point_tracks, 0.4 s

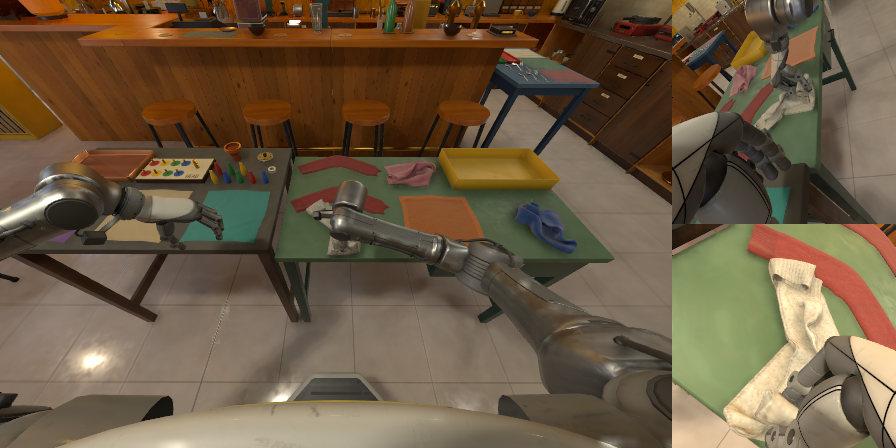R 19 70 741, 2 89 46, -5 -46 89, 1, tips 17 40 135, 25 56 136, 7 58 136, -11 51 132. L -342 41 561, 0 64 77, -87 38 -32, 69, tips 12 -8 134, 25 -94 135, 7 -93 135, -11 -94 131. Base. Head 0 50. Camera 1457, 0 -64 -77
0: (340.2, 211.2, 0.686)
1: (340.9, 246.0, 0.732)
2: (340.4, 242.5, 0.750)
3: (0.017, 0.040, 0.135)
4: (0.025, 0.056, 0.136)
5: (0.007, 0.058, 0.136)
6: (-0.011, 0.051, 0.132)
10: (171.9, 205.8, 0.469)
11: (179.2, 246.6, 0.547)
12: (217.0, 232.2, 0.576)
13: (0.012, -0.008, 0.134)
14: (0.025, -0.094, 0.135)
15: (0.007, -0.093, 0.135)
16: (-0.011, -0.094, 0.131)
base: (0.000, 0.000, 0.000)
head: (-0.002, 0.871)

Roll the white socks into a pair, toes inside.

0: (339.7, 207.1, 0.724)
1: (340.9, 243.5, 0.741)
2: (340.5, 241.7, 0.760)
3: (0.018, 0.053, 0.130)
4: (0.023, 0.050, 0.133)
5: (0.006, 0.054, 0.134)
10: (171.9, 205.8, 0.469)
11: (179.1, 246.6, 0.547)
12: (217.0, 232.2, 0.576)
13: (0.011, -0.008, 0.134)
16: (-0.011, -0.095, 0.131)
